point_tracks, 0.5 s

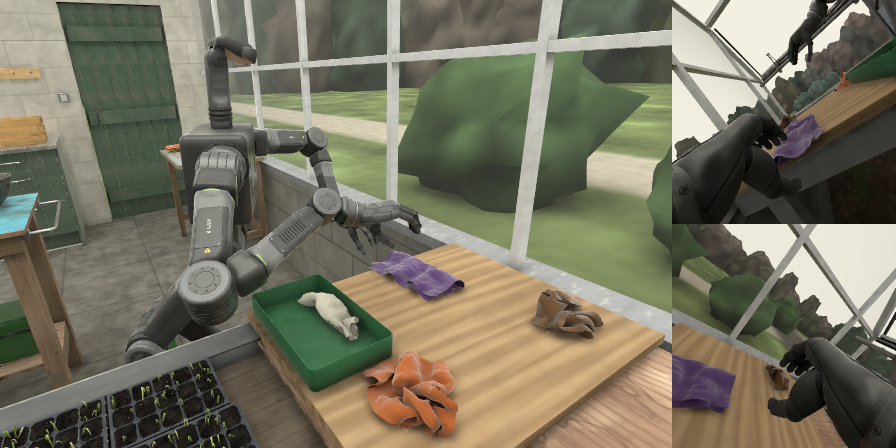R 161 27 985, 59 69 42, 77 -63 -4, 50, tips 15 14 124, 21 79 125, 4 79 126, -12 80 122, -27 81 109. L 111 78 1384, 44 85 -28, -38 47 80, 60, tips 15 -9 124, 21 -84 125, 4 -84 125, -13 -85 122, -28 -87 109. Base. Camera 1379, -4 -93 -36
0: (374.0, 199.0, 0.934)
1: (389.3, 242.8, 0.986)
2: (411.5, 224.9, 0.983)
3: (0.015, 0.014, 0.124)
4: (0.021, 0.079, 0.125)
5: (0.004, 0.079, 0.126)
6: (-0.012, 0.080, 0.122)
7: (-0.027, 0.081, 0.109)
10: (351.3, 216.3, 1.418)
11: (362.0, 250.3, 1.415)
12: (372.2, 240.6, 1.352)
13: (0.015, -0.009, 0.124)
14: (0.021, -0.084, 0.125)
15: (0.004, -0.084, 0.125)
16: (-0.013, -0.085, 0.122)
17: (-0.028, -0.087, 0.109)
base: (0.000, 0.000, 0.000)

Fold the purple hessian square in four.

0: (373.7, 199.1, 0.934)
1: (389.1, 243.0, 0.986)
2: (411.3, 225.1, 0.983)
10: (352.7, 219.4, 1.417)
11: (364.8, 253.0, 1.408)
12: (374.5, 242.2, 1.346)
13: (0.015, -0.010, 0.124)
17: (-0.027, -0.087, 0.109)
